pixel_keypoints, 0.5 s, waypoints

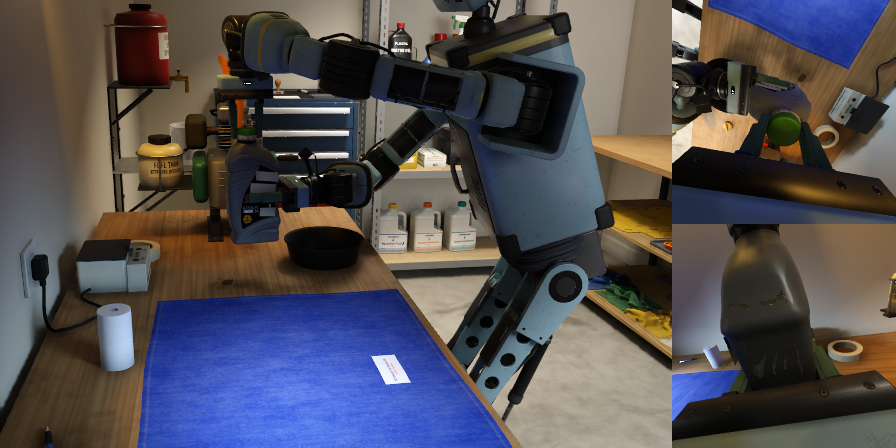R -190 -66 1553, -94 7 -34, -34 -30 89, 55. L -193 -198 1511, -1 96 29, -94 9 -32, 42. Base. Camera 1353, 2 -96 -29

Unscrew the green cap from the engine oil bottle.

R465446499418459502410447498 L410279501390364497429362503 B500500500
